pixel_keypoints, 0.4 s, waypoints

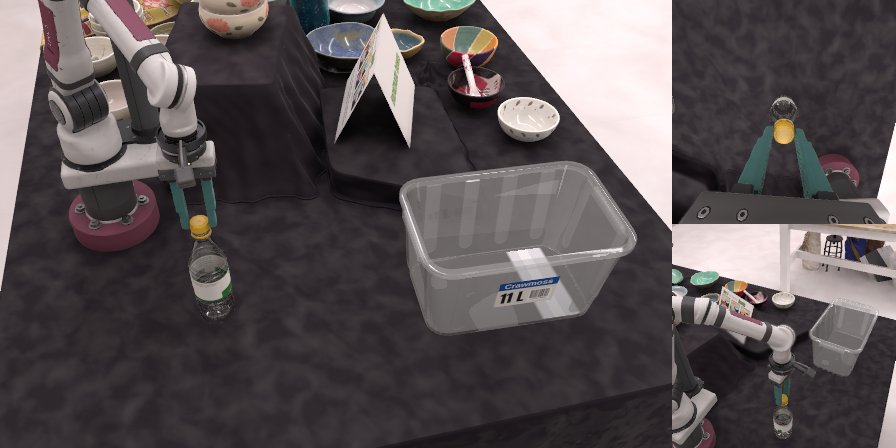R -216 -7 1079, 1 72 69, -99 8 -7, 31. Camera 966, -1 -72 -69

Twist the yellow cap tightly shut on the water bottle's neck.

R351406503370495502357496504
